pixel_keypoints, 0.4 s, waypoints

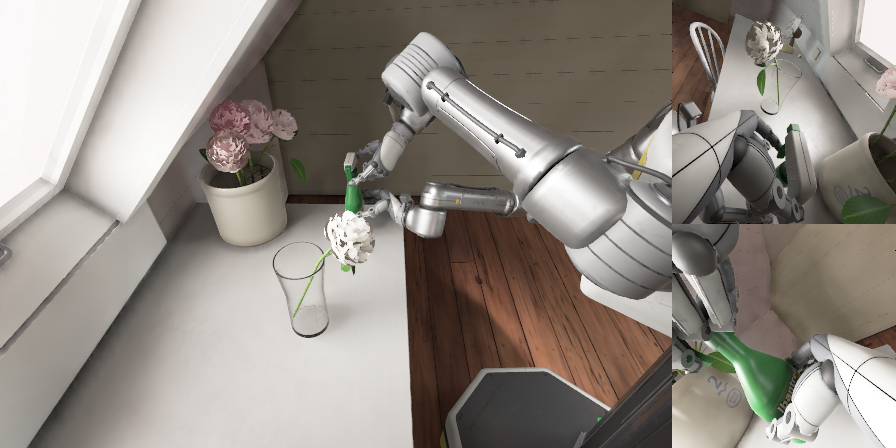R 59 -55 1072, -94 15 30, 13 -65 75, 77, tips 11 7 134, 25 103 137, 7 98 136, -11 98 131. L 49 -148 988, -73 28 62, 10 -85 51, 52, tips 10 -1 134, 15 -92 136, 7 -47 73, -11 -44 64. Camera 755, -7 -76 -64

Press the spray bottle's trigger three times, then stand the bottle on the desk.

R558460500517483505520458495t495527496i500498500m500490499r500496501 L553391500518405497516431501t500501501i500500500m500500501r500500501
